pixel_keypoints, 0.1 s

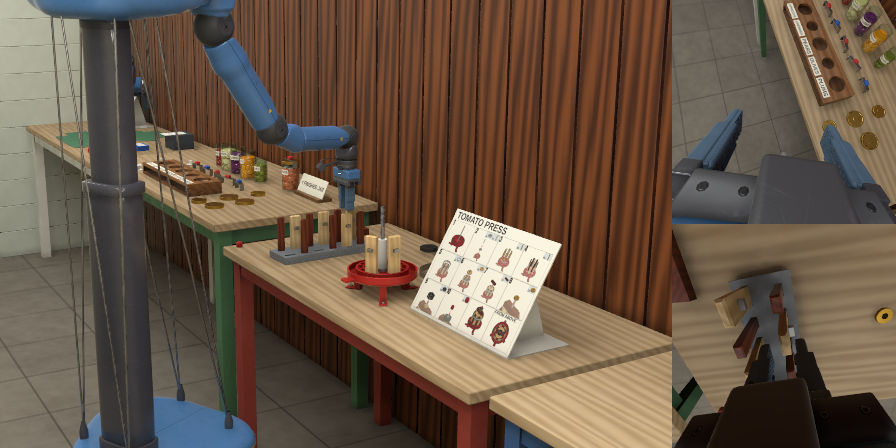R 34 -60 3284, 0 97 25, 50 21 -84, 28. L -718 -416 3572, -4 56 83, 100 -2 6, 94. Base. Camera 1673, 0 -97 -25

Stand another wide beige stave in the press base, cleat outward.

R510424501 L291288500 B500500500
